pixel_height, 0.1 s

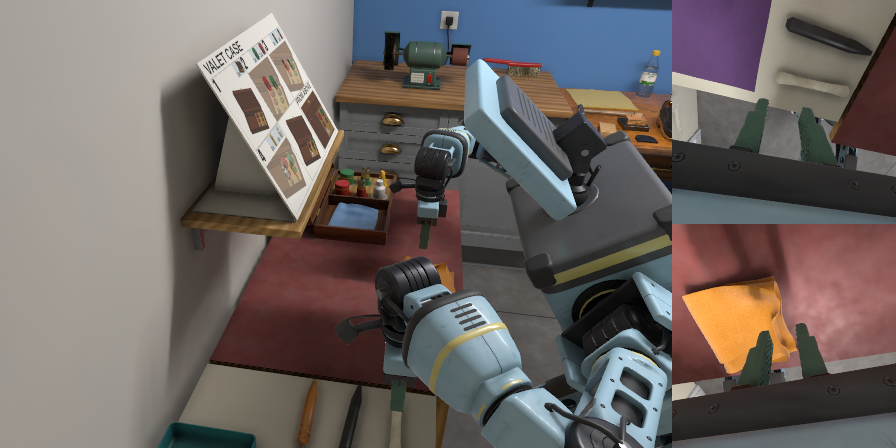R 232 739 1138, 0 100 -4, 17 4 98, 26. L 107 666 588, 1 100 -1, 15 1 99, 34. Base. Camera 818, 1 52 85, 100 -2 0

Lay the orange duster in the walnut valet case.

R426250059499500500500 L397391152 B500500500
